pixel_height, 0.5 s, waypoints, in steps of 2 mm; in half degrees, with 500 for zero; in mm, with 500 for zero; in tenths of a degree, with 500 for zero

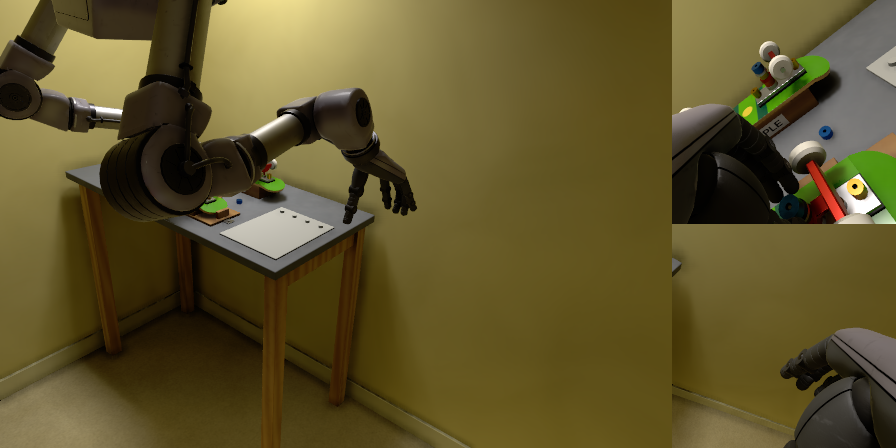R 96 342 794, 0 100 0, 76 0 64, 96, tips 15 -12 123, 26 105 124, 5 106 125, -16 106 122, -40 102 103. L -360 473 1240, 0 100 -1, -57 -1 -82, 19, tips 14 -30 124, 22 -63 125, 5 -64 125, -12 -41 57, -27 -38 53. Base. Camera 1348, 4 43 90, 100 -8 0

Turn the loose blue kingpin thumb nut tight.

R370210503500500500500t500500500i500500500 L196177438501478500501t501501500i500500500m500501500r500501505l500501504 B500500500
